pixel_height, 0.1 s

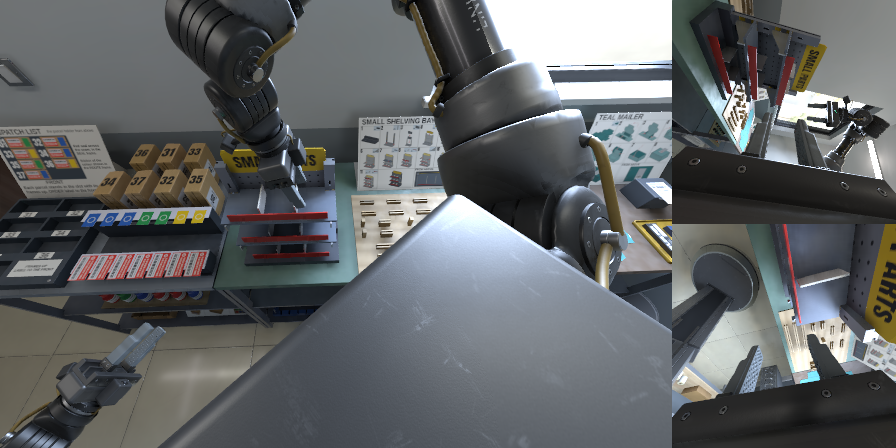R -78 371 340, 25 97 4, -4 -3 100, 59. L -378 519 85, 54 0 84, 0 -100 0, 30. Base. Head -41 56. Camera 795, 0 83 56, 100 0 0

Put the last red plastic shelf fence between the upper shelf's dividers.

R301188430499500499500 L150332276
